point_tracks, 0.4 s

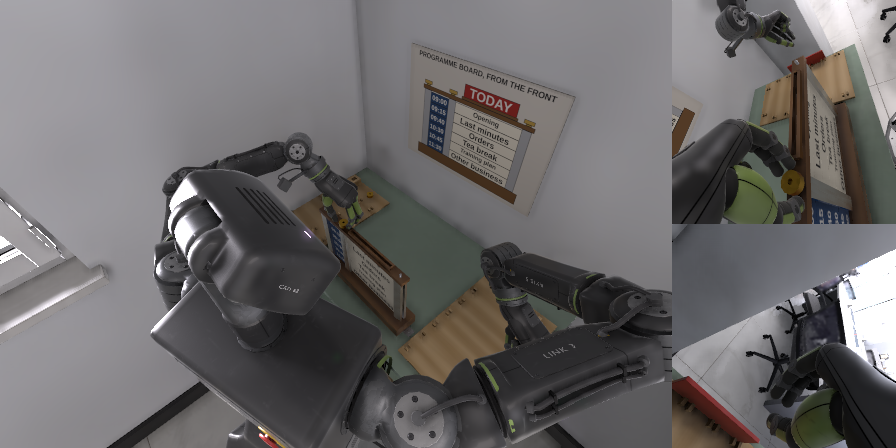R 388 287 765, -13 86 50, 61 46 -64, 13, tips 15 33 124, 24 61 125, 6 60 125, -10 40 66, -21 39 60. L 18 -10 943, 12 67 74, -87 -28 39, 28, tips 15 -25 124, 24 -68 125, 6 -69 125, -10 -40 63, -22 -39 56. Base. Camera 939, -12 -67 -73
0: (538.9, 315.8, 0.705)
1: (508.6, 351.2, 0.776)
2: (522.9, 361.9, 0.755)
3: (0.015, 0.033, 0.124)
4: (0.024, 0.061, 0.125)
5: (0.006, 0.060, 0.125)
6: (-0.010, 0.040, 0.066)
7: (-0.021, 0.039, 0.060)
10: (336.6, 185.2, 0.855)
11: (333.7, 216.5, 0.953)
12: (349.8, 221.6, 0.934)
13: (0.015, -0.025, 0.124)
14: (0.024, -0.068, 0.125)
15: (0.006, -0.069, 0.125)
16: (-0.010, -0.040, 0.063)
17: (-0.022, -0.039, 0.056)
base: (0.000, 0.000, 0.000)

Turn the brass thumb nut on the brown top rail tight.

0: (538.7, 315.9, 0.705)
1: (508.5, 351.2, 0.776)
2: (522.8, 361.9, 0.755)
5: (0.006, 0.061, 0.126)
10: (335.8, 184.8, 0.852)
11: (332.3, 221.2, 0.938)
12: (350.0, 216.4, 0.942)
14: (0.024, -0.068, 0.126)
16: (-0.010, -0.040, 0.066)
17: (-0.021, -0.039, 0.059)
